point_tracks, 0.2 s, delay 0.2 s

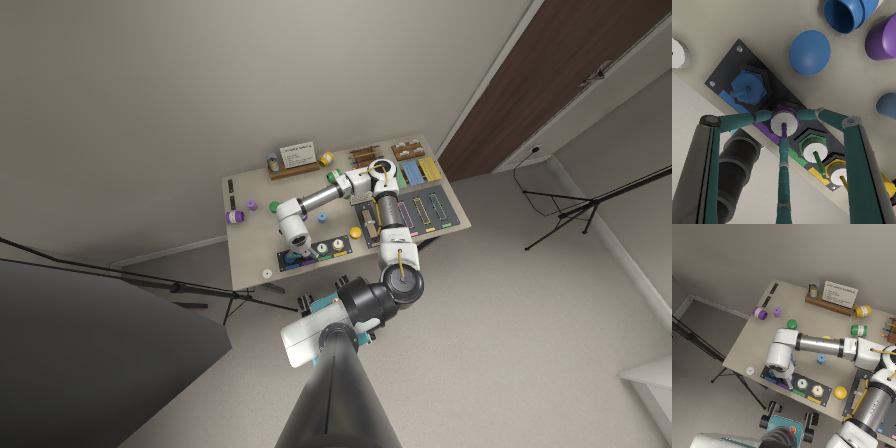R -135 127 1003, 0 36 93, 86 -47 18, 45, tips 0 -29 199, 25 15 200, -25 15 199. Camera 1017, 0 -36 -93
0: (300.9, 244.1, 0.891)
1: (298.3, 255.0, 0.997)
2: (311.2, 247.7, 1.009)
3: (0.000, -0.029, 0.199)
4: (0.025, 0.015, 0.200)
5: (-0.025, 0.015, 0.199)

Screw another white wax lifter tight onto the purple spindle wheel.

0: (300.9, 244.0, 0.891)
1: (304.9, 258.5, 0.991)
2: (304.6, 244.2, 1.015)
3: (0.000, -0.028, 0.199)
4: (0.025, 0.014, 0.200)
5: (-0.026, 0.015, 0.199)
